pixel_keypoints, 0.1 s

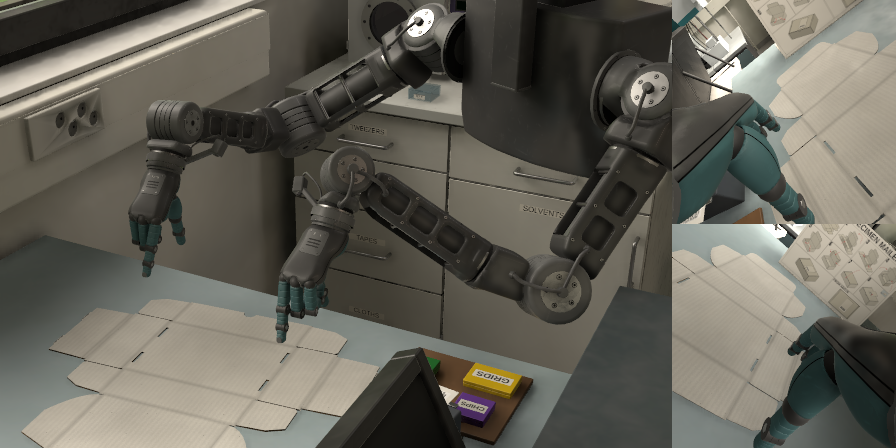R -287 50 1627, 2 90 45, -34 42 -84, 72, tips 15 -12 123, 15 106 124, 6 44 74, -10 40 66. L -48 137 1437, 0 90 43, 50 -37 78, 72, tips 15 12 123, 15 -106 124, 6 -44 74, -10 -40 66. Base. Camera 859, -1 -90 -43

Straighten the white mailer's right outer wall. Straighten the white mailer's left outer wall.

R304468472322549472299586472t500500500i500500500m500500500r500500500 L465528500481618499451657501t500500500i500500500m500500500r500501500 B500500500
